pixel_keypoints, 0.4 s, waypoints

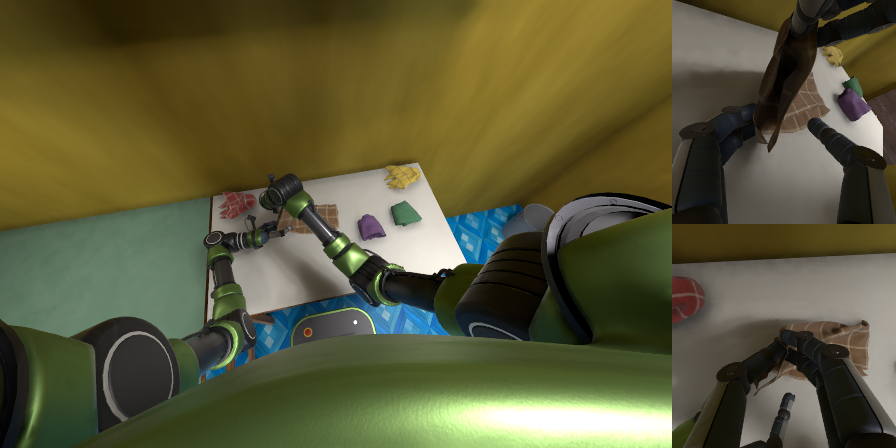R -199 -80 855, 5 0 100, 98 -21 -5, 0, tips 0 -6 146, 12 5 147, -12 4 148. L -210 11 887, 67 -32 67, 74 16 -66, 53, tips 0 35 146, 12 -35 147, -12 -35 147. Base. Head -11 63. Camera 853, 0 -45 -89

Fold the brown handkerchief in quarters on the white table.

R437462500t500513494i500490495m500489495 L418521492450506498441503487t500492500i500508500m500508500 B500500500 E500500
